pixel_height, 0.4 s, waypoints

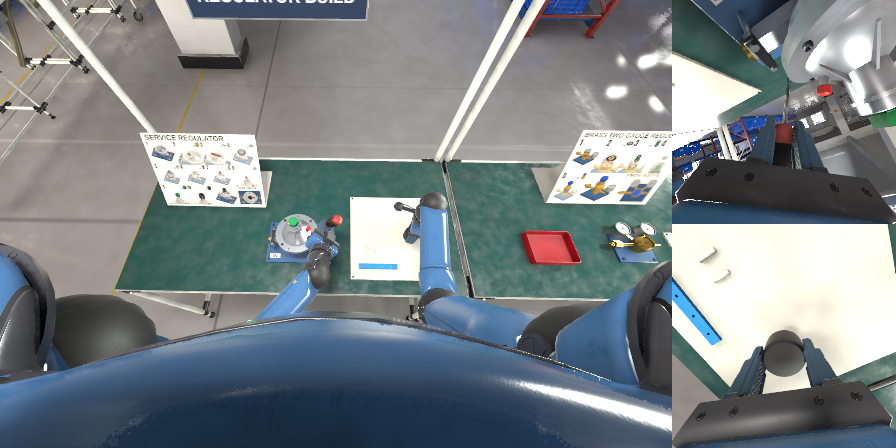R 282 875 400, -2 100 3, 33 -2 94, 51. L -34 792 388, 9 47 88, -77 -52 36, 25. Base. Camera 942, 0 89 45, 100 0 0

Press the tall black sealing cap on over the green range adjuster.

R398213191516490508490 L325226151500500500475 B500500500
